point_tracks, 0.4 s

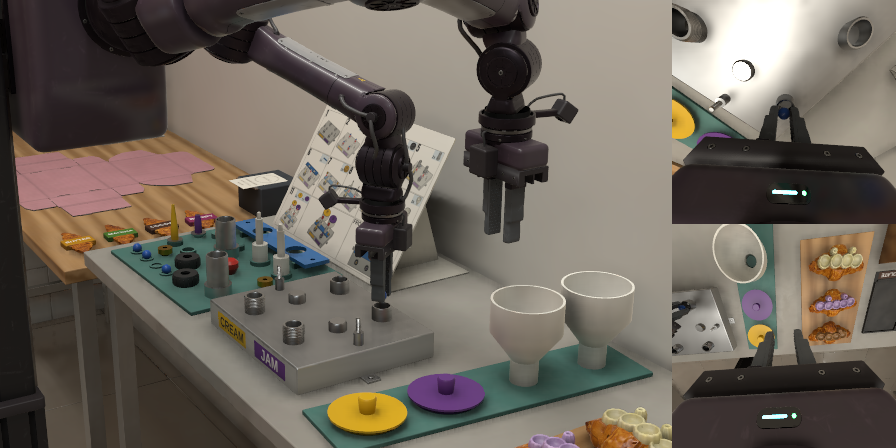R 212 6 1400, 1 94 33, 51 28 -81, 28. L 71 105 1730, 0 94 33, 38 -30 87, 17. Base. Camera 1613, -1 -94 -33
0: (505.2, 136.2, 1.360)
1: (489.4, 222.2, 1.420)
2: (513.0, 232.9, 1.381)
10: (381.2, 217.8, 1.691)
11: (384.3, 285.8, 1.746)
12: (376.2, 294.1, 1.714)
base: (0.000, 0.000, 0.000)

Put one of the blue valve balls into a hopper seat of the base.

0: (505.1, 136.2, 1.360)
1: (489.4, 222.2, 1.420)
2: (513.0, 232.9, 1.381)
10: (381.3, 220.9, 1.693)
11: (384.2, 289.0, 1.747)
12: (376.6, 296.8, 1.717)
